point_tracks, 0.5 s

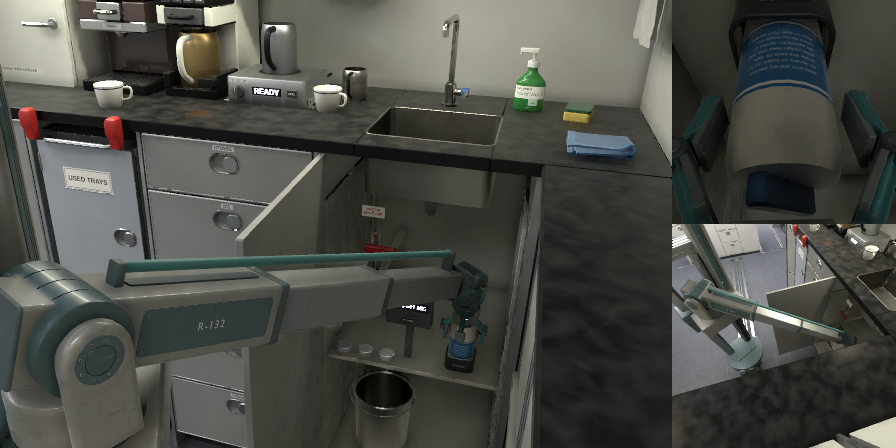R 336 298 1640, 8 72 69, -96 -12 24, 80. Base. Camera 1497, 1 -91 -41
0: (464.7, 306.9, 1.557)
1: (480.9, 338.4, 1.628)
2: (442.7, 332.1, 1.651)
base: (0.000, 0.000, 0.000)

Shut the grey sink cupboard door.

0: (462.2, 319.6, 1.466)
1: (478.6, 352.2, 1.537)
2: (439.9, 345.5, 1.560)
